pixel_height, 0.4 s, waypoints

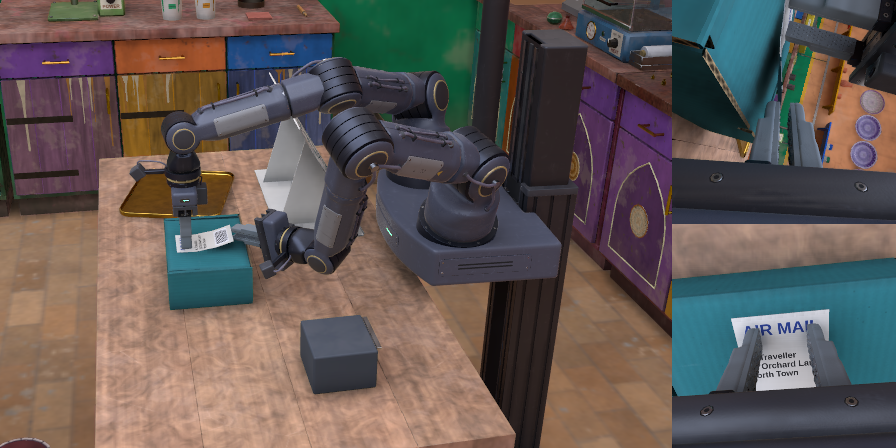R -283 830 1639, -1 100 0, -19 0 98, 36. L -175 819 1645, -80 14 59, -20 -98 -4, 7. Base. Camera 923, 1 44 90, 100 -2 0

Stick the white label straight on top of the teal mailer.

R193230108500500500499 L261230140500500500534 B500500500
